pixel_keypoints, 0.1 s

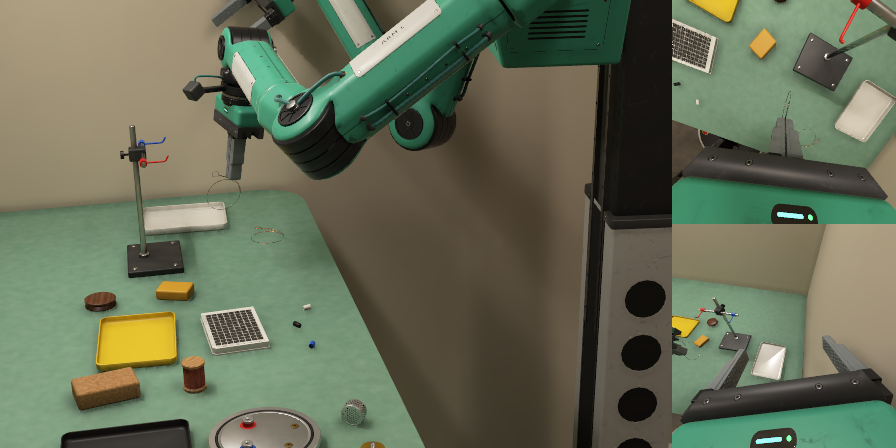R -200 -364 2103, -78 63 -3, -42 -49 76, 110. L -172 -88 1878, -12 93 34, -44 -36 83, 0. Camera 1610, -3 -93 -36

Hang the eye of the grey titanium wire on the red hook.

R443152500405229500382192500 L399299500382401494384404495
